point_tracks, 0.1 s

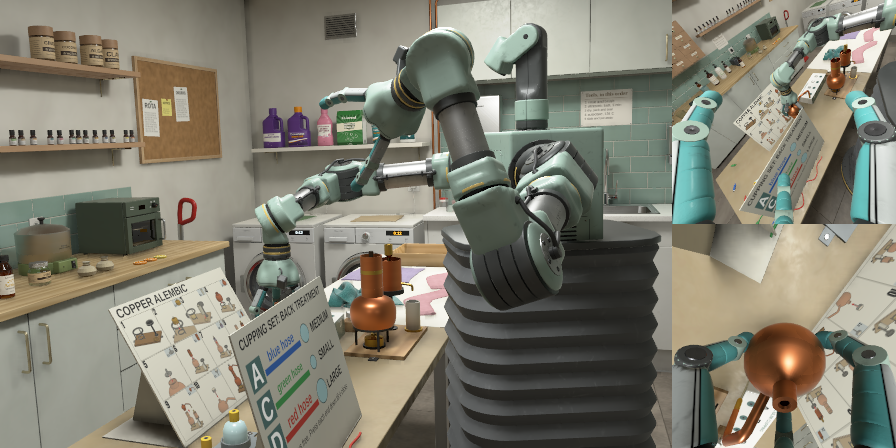R -123 222 1454, 3 99 12, -94 -1 33, 76, tips 0 -45 146, 40 23 146, -40 23 146. L 45 -137 1065, -38 31 87, 86 -23 46, 142, tips 0 82 147, 71 -41 147, -71 -41 147. Base. Camera 569, -4 -99 -13
0: (276.7, 270.4, 1.440)
1: (299.0, 325.8, 1.438)
2: (259.0, 323.0, 1.470)
3: (0.000, -0.045, 0.146)
4: (0.040, 0.023, 0.146)
5: (-0.040, 0.023, 0.146)
10: (397.7, 102.6, 0.961)
11: (403.8, 129.4, 1.103)
12: (319.0, 146.7, 1.028)
13: (0.000, 0.082, 0.147)
14: (0.071, -0.041, 0.147)
15: (-0.071, -0.041, 0.147)
base: (0.000, 0.000, 0.000)

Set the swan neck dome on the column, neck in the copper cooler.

0: (286.9, 237.2, 1.467)
1: (306.4, 291.0, 1.468)
2: (273.2, 289.8, 1.495)
3: (0.000, -0.022, 0.140)
4: (0.008, 0.006, 0.135)
5: (-0.007, 0.005, 0.135)
10: (397.7, 102.5, 0.961)
11: (403.8, 129.4, 1.102)
12: (319.0, 146.8, 1.028)
